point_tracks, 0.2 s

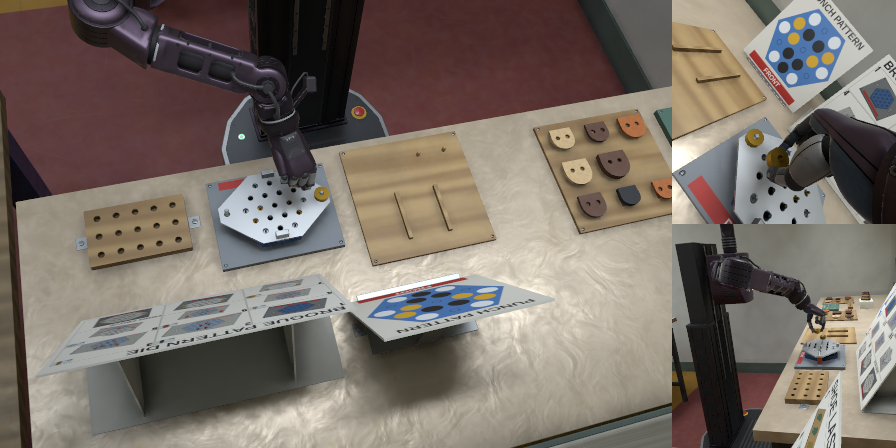R -65 -81 1145, -9 42 90, 50 80 -32, 12, tips 12 22 104, 12 56 105, 5 38 53, -8 36 47, -18 35 43. Base. Camera 1908, 9 -42 -90
0: (301.5, 141.5, 1.037)
1: (294.4, 170.4, 1.150)
2: (303.2, 184.5, 1.140)
3: (0.012, 0.022, 0.104)
4: (0.012, 0.056, 0.105)
5: (0.005, 0.038, 0.053)
6: (-0.008, 0.036, 0.047)
7: (-0.018, 0.035, 0.043)
base: (0.000, 0.000, 0.000)

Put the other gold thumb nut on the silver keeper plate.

0: (266.7, 151.5, 1.022)
1: (264.9, 182.5, 1.134)
2: (269.6, 191.6, 1.127)
3: (0.013, 0.040, 0.099)
4: (0.015, 0.038, 0.099)
5: (0.005, 0.037, 0.053)
6: (-0.008, 0.035, 0.047)
